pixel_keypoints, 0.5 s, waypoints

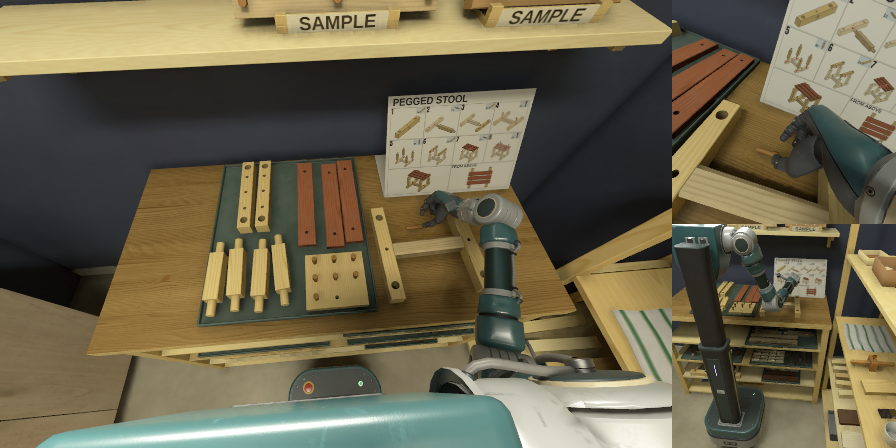R 257 -17 787, -36 50 79, -6 -86 51, 13, tips 15 27 125, 15 67 126, 6 43 74, -10 40 66, -21 39 59. Base. Head -4 59. Camera 1584, 0 -51 -86

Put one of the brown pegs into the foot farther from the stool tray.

R610464536585508531583490535t500496500i500504500m500500500r500500500l500500500
